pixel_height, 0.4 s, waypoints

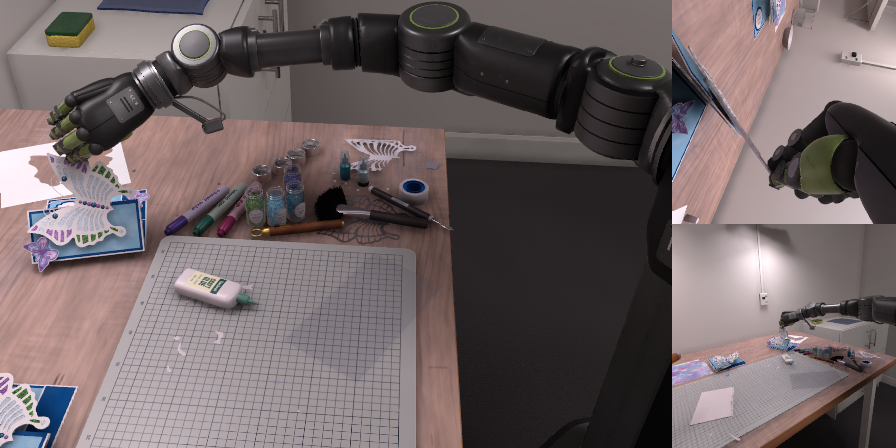R -350 546 831, -80 56 20, -32 -13 -94, 0, tips 15 46 112, 25 53 110, 6 55 114, -11 51 111, -28 53 98. Camera 676, 0 63 78, 100 0 0

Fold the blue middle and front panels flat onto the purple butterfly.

R072150123495503503500t502511496i499499499m500497499r500504500l500502500
